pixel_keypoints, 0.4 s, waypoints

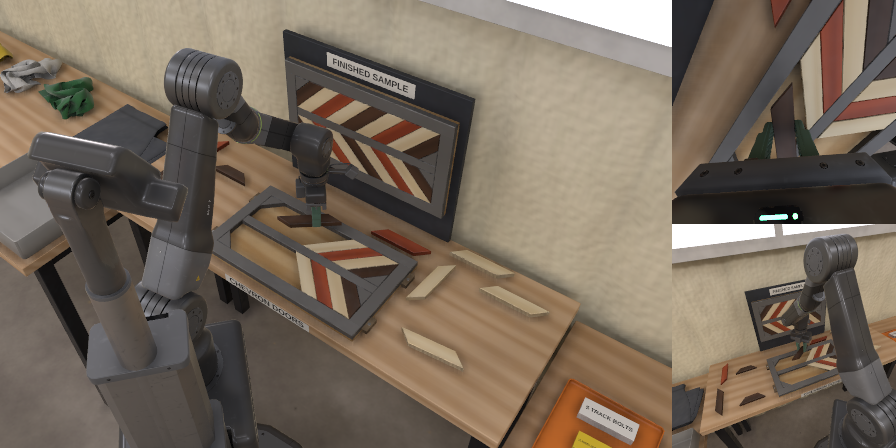R -48 -18 1508, 1 71 70, 7 70 -71, 30. Base. Camera 1124, -1 -71 -70

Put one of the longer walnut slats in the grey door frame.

R490449502489495500491512504 B500500500
